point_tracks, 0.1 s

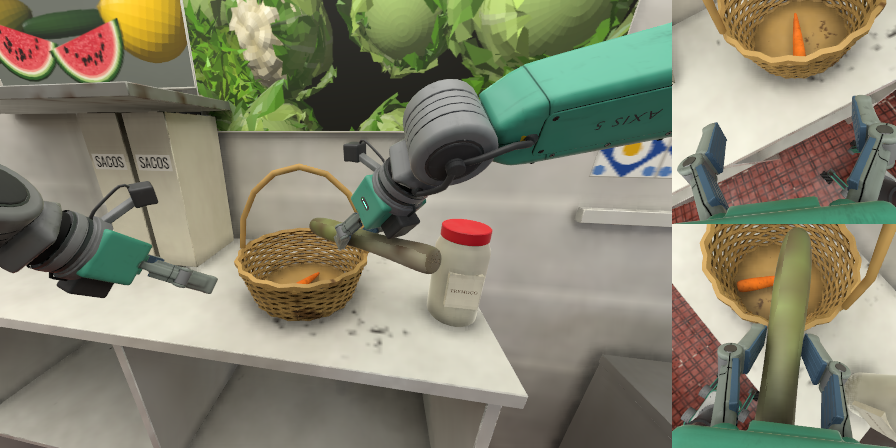R 29 22 412, -34 49 80, 86 -17 48, 36. L -234 78 385, 33 40 85, 89 16 -42, 109. Base. Head -8 20. Camera 1539, 0 -94 -34
0: (391.0, 193.7, 0.316)
1: (338.4, 240.1, 0.399)
2: (366.5, 233.4, 0.425)
10: (92.5, 248.9, 0.282)
11: (211.7, 284.5, 0.358)
12: (157.9, 264.1, 0.412)
base: (0.000, 0.000, 0.000)
head: (-0.140, 0.348)

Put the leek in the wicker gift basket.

0: (372.7, 196.4, 0.331)
1: (329.6, 242.8, 0.414)
2: (352.8, 237.1, 0.436)
10: (40.0, 276.3, 0.259)
11: (183.7, 302.9, 0.336)
12: (126.8, 278.6, 0.391)
head: (-0.138, 0.348)
